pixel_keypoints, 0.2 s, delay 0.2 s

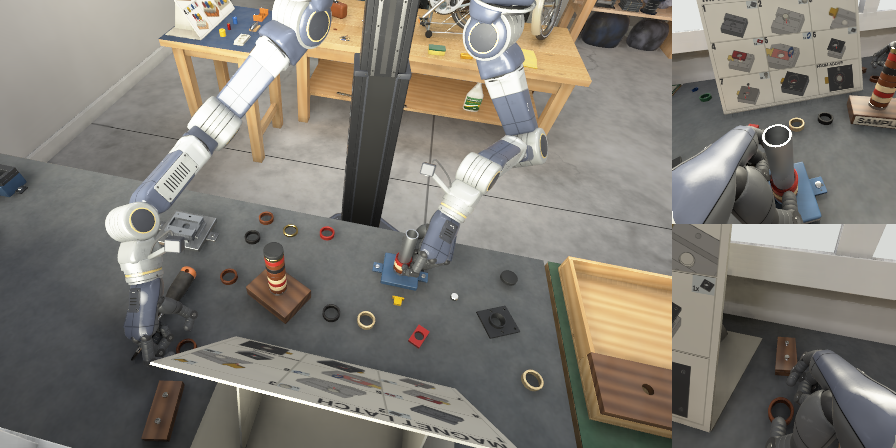R -279 220 682, 45 69 57, -30 71 -64, 26, tips 17 19 106, 17 75 107, 6 43 74, -10 40 66, -22 39 60. L 143 79 804, -56 49 67, 12 -75 65, 22, tips 17 -21 107, 17 -71 108, 6 -45 62, -10 -43 56, -22 -42 51. Base. Camera 703, 5 -65 -76

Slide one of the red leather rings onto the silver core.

R298622499355659502339697497t500500500i500499500m500500500r500500500l501500500 L610514496568539499568567493t499502499i499496500m500501509r500503508l501503507 B500500500
